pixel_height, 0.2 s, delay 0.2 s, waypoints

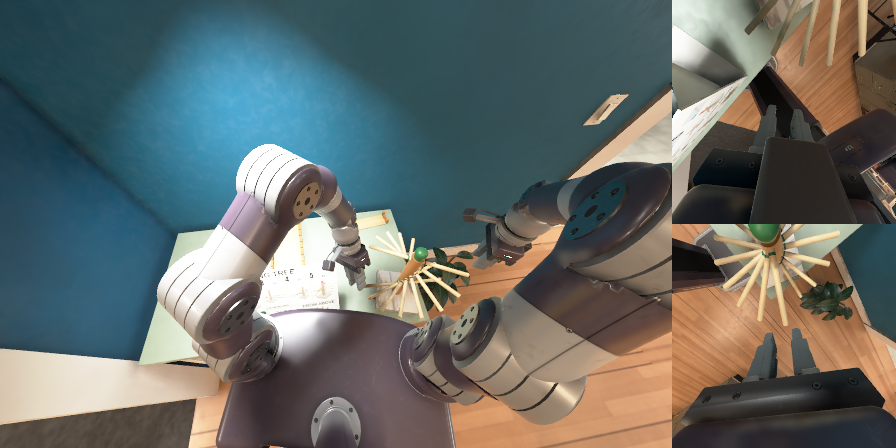R 370 524 254, 1 100 1, 33 -1 94, 24. L 62 640 235, 22 87 -44, 65 -47 -60, 24. Base. Camera 932, 0 82 57, 100 0 0

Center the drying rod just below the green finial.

done
